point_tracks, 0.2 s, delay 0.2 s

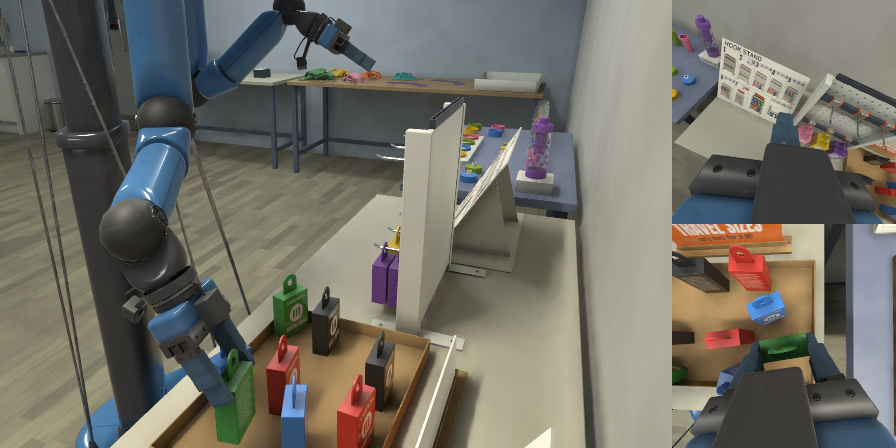R -135 198 652, 48 85 21, -23 35 -91, 60. L 76 -376 1189, 83 55 7, -12 31 -94, 0. Base. Camera 1301, 0 -93 -38
0: (180.0, 300.0, 0.626)
1: (242.6, 358.0, 0.688)
2: (216.7, 397.3, 0.616)
10: (325.1, 33.1, 1.180)
11: (367.2, 62.9, 1.180)
12: (367.8, 62.8, 1.198)
base: (0.000, 0.000, 0.000)

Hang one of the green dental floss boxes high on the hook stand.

0: (217.4, 227.1, 0.639)
1: (270.3, 297.9, 0.692)
2: (245.1, 323.7, 0.624)
10: (325.1, 33.1, 1.181)
11: (367.3, 63.0, 1.180)
12: (367.8, 62.8, 1.199)
